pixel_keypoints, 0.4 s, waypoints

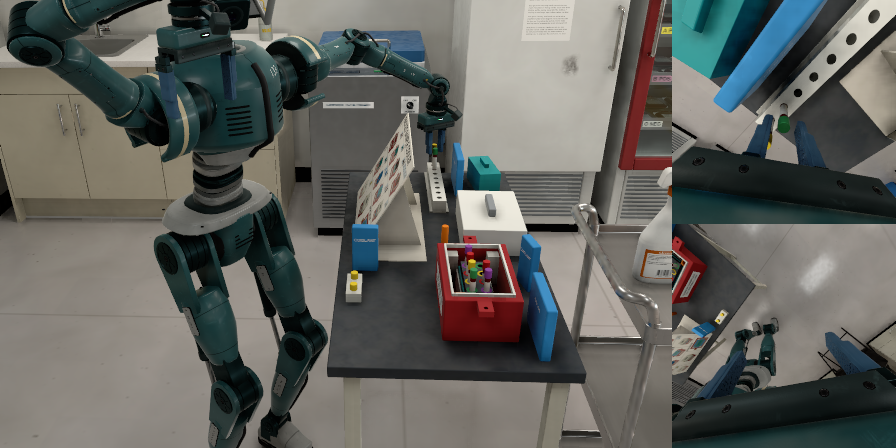R -215 -198 1064, 2 89 46, -62 37 -69, 110. L 317 -241 2124, 2 89 46, -90 22 -38, 32. Base. Camera 880, -2 -89 -46

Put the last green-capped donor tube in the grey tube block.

R358202500 L599334500592389501603386499 B500500500
